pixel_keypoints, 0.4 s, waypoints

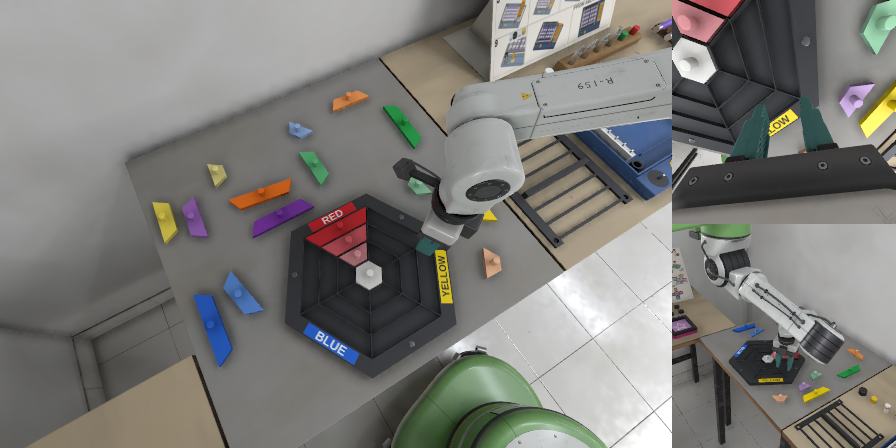R 167 23 581, 0 41 91, 49 -80 35, 38. Base. Head -45 66. Camera 608, 0 -41 -91

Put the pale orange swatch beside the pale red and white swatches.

R703505496666568494662521499 B500500500
